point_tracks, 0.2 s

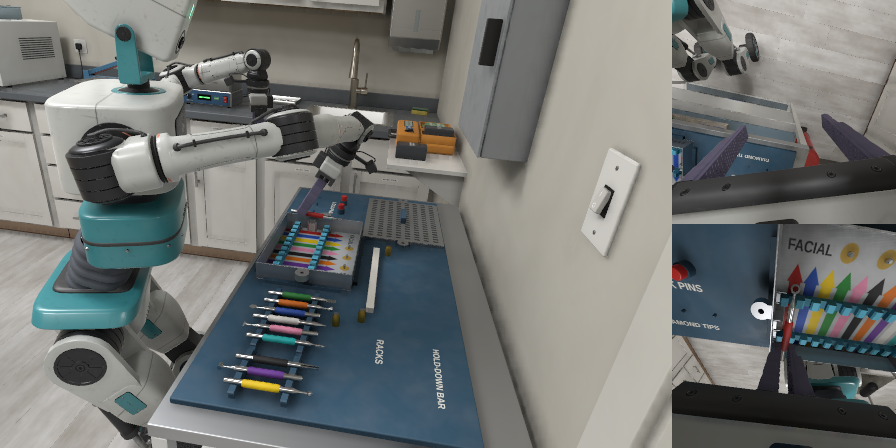R -86 -39 1149, -53 74 41, -14 40 -90, 11. L -248 -247 1381, -7 91 42, -22 -42 88, 128. Base. Camera 533, 7 -91 -42
0: (326.2, 172.3, 1.100)
1: (303.6, 206.0, 1.163)
2: (301.2, 210.3, 1.135)
10: (256.7, 106.7, 1.331)
11: (255.4, 139.3, 1.447)
12: (258.3, 151.7, 1.316)
base: (0.000, 0.000, 0.000)

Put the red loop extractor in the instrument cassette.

0: (326.0, 175.7, 1.104)
1: (303.1, 209.8, 1.162)
2: (301.5, 212.8, 1.144)
10: (256.7, 106.7, 1.331)
11: (255.4, 139.3, 1.446)
12: (258.3, 151.7, 1.316)
